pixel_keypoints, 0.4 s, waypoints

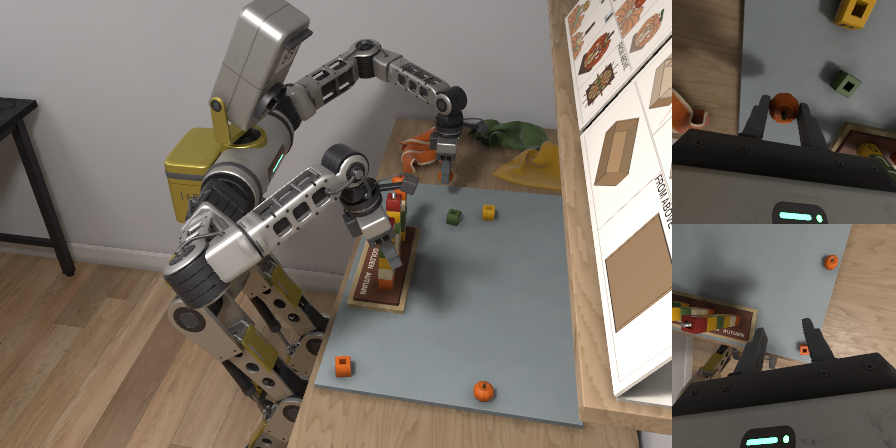R 98 50 1201, 40 69 60, 21 57 -79, 47. L 286 -130 1741, 4 81 59, -22 58 -78, 36. Base. Camera 1027, -4 -81 -59

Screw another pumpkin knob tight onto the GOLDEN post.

R528470500 L595330408591405413593391410 B500500500
